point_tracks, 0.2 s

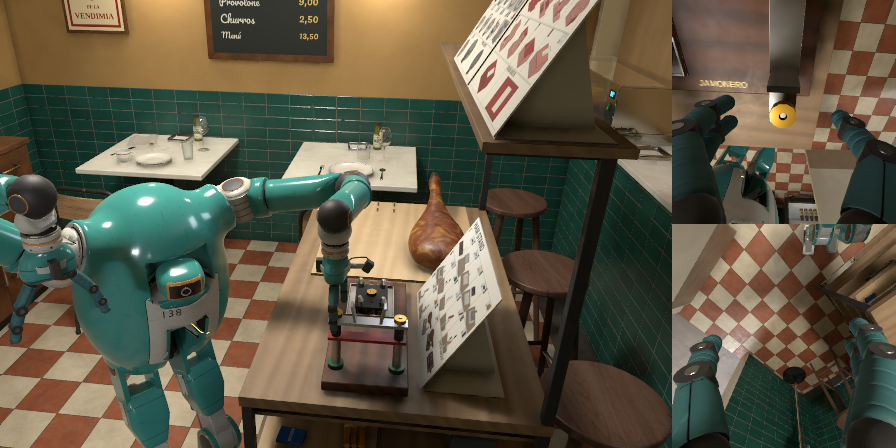R -491 169 979, -2 91 42, 72 -28 63, 126, tips 0 -75 146, 12 74 147, -12 74 147. L 1 196 1238, 2 90 43, -10 43 -90, 99, tips 0 59 146, 12 -57 147, -12 -57 147. Base. Camera 1767, 1 -91 -42
0: (46.0, 258.5, 0.929)
1: (15.2, 334.3, 0.933)
2: (100.5, 302.5, 1.025)
3: (0.000, -0.075, 0.146)
4: (0.012, 0.074, 0.147)
5: (-0.012, 0.074, 0.147)
10: (334.5, 263.2, 1.187)
11: (332.6, 325.3, 1.184)
12: (338.1, 295.2, 1.292)
13: (0.000, 0.059, 0.146)
14: (0.012, -0.057, 0.147)
15: (-0.012, -0.057, 0.147)
base: (0.000, 0.000, 0.000)

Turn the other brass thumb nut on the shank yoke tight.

0: (45.8, 258.4, 0.929)
1: (15.0, 334.2, 0.933)
2: (100.4, 302.4, 1.025)
10: (336.1, 261.1, 1.195)
11: (333.2, 322.8, 1.192)
12: (338.6, 293.2, 1.300)
13: (0.000, 0.058, 0.146)
14: (0.012, -0.058, 0.146)
15: (-0.012, -0.058, 0.147)
